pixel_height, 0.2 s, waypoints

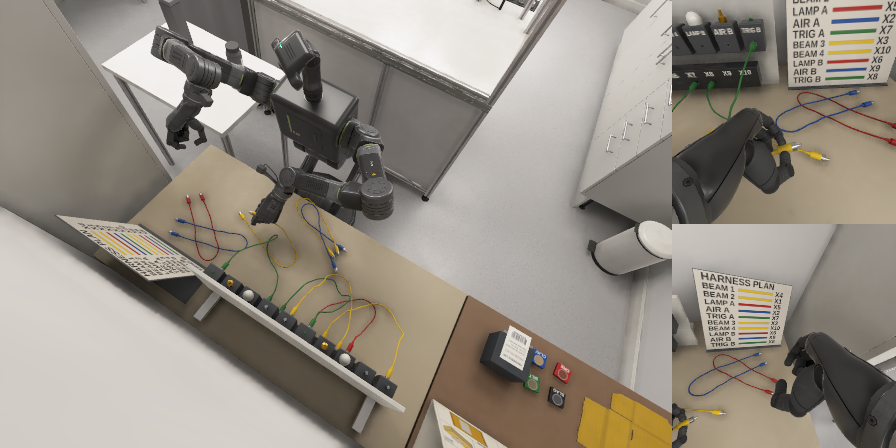R -364 785 621, 11 96 -25, -91 0 -41, 13, tips 17 27 106, 17 66 108, 6 44 74, -10 40 66, -21 39 59. L -200 1038 531, -51 84 18, 26 -5 96, 2, tips 17 -34 106, 19 -57 108, 7 -45 63, -10 -43 55, -22 -42 51. Base. Camera 1105, 8 89 44, 100 -9 0

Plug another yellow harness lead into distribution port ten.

R190146322500500500499t500500500i500501500m500500500r500500500l500500500 L256221087503462499499t503482489i504518487r500500500l501500501 B500500500
